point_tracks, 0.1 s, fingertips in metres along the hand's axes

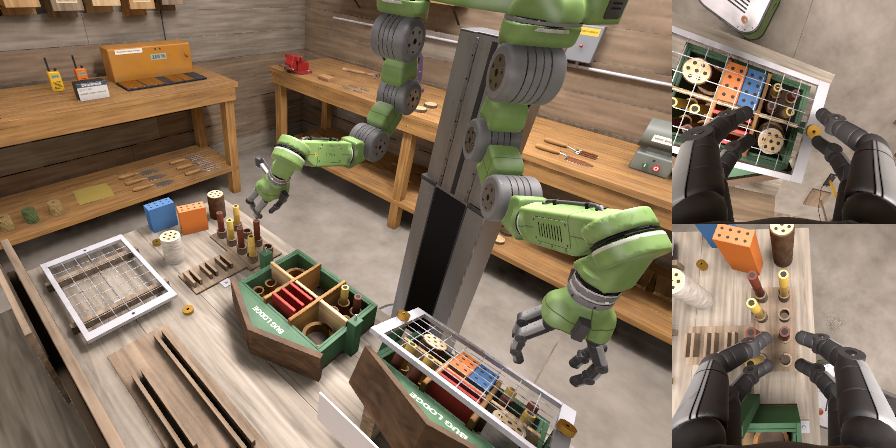R -216 -48 1110, -42 49 76, 69 -38 62, 26, tips 18 -21 147, 18 21 147, -18 20 147, -18 -21 147. L 353 225 628, -7 82 58, 90 30 -32, 70, tips 19 43 147, 18 -43 147, -18 -43 147, -18 43 147. Base. Camera 1581, 7 -82 -57
0: (273.8, 183.2, 1.019)
1: (255.3, 209.4, 1.096)
2: (267.9, 204.0, 1.124)
3 thumb: (0.018, -0.021, 0.147)
4 index: (0.018, 0.021, 0.147)
5 middle: (-0.018, 0.020, 0.147)
6 ring: (-0.018, -0.021, 0.147)
10: (578.6, 308.8, 0.559)
11: (576.6, 369.6, 0.613)
12: (518.5, 347.1, 0.642)
13 thumb: (0.019, 0.043, 0.147)
14 index: (0.018, -0.043, 0.147)
15 middle: (-0.018, -0.043, 0.147)
16 ring: (-0.018, 0.043, 0.147)
base: (0.000, 0.000, 0.000)

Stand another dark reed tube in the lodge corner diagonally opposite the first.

0: (264.5, 182.3, 1.052)
1: (246.9, 207.5, 1.128)
2: (259.3, 202.3, 1.157)
3 thumb: (0.018, -0.021, 0.146)
5 middle: (-0.018, 0.020, 0.146)
6 ring: (-0.018, -0.021, 0.146)
10: (578.6, 308.8, 0.558)
11: (576.7, 369.7, 0.613)
12: (518.6, 347.2, 0.642)
